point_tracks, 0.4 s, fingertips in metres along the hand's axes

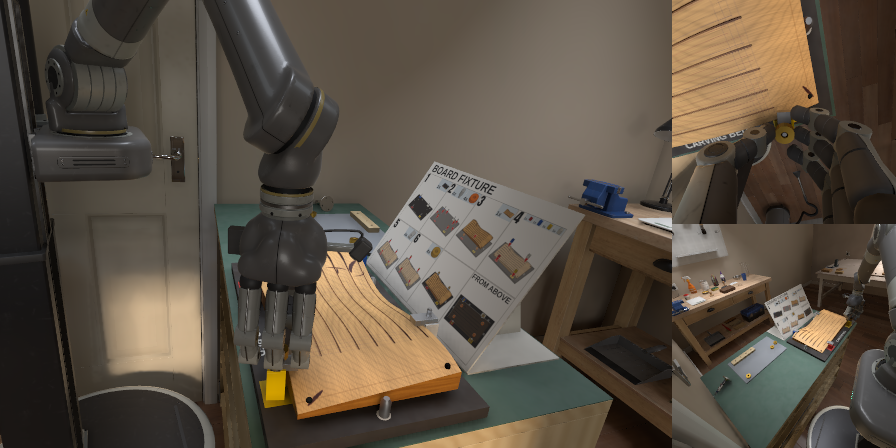R -72 152 512, -9 94 32, -2 32 -95, 22, tips 0 -23 176, 30 17 176, 0 23 178, -30 16 176. Base. Camera 407, 9 -94 -32
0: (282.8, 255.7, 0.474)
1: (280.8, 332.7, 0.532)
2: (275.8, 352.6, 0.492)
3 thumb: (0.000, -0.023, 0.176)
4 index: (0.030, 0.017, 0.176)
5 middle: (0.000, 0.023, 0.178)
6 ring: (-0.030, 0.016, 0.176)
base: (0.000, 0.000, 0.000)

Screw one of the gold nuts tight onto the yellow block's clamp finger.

0: (282.2, 255.0, 0.473)
1: (287.4, 338.7, 0.519)
2: (268.2, 344.7, 0.503)
3 thumb: (0.000, -0.014, 0.172)
4 index: (0.030, 0.017, 0.177)
5 middle: (0.000, 0.014, 0.176)
6 ring: (-0.030, 0.015, 0.176)
